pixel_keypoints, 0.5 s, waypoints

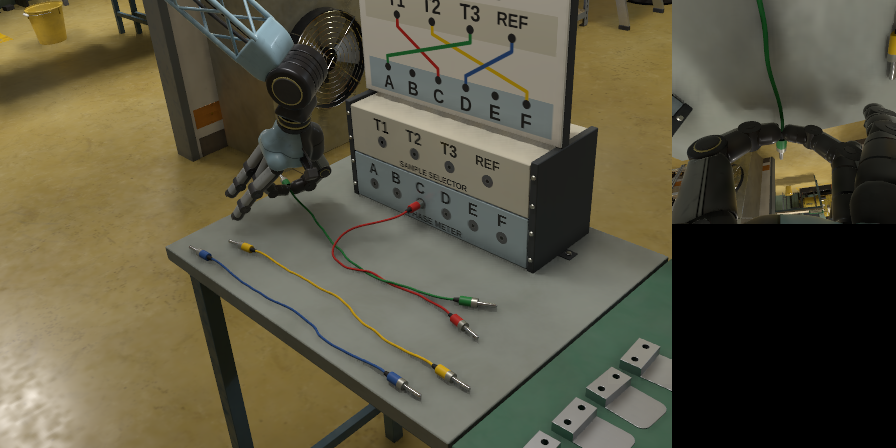R -91 -62 1446, -10 65 76, -93 20 -30, 1, tips 0 -16 157, 30 108 169, 0 8 159, -30 103 173. Camera 735, -10 -85 -52

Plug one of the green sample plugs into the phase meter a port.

R456338458467410459460410464t500507497i500491506m500488493r500505496
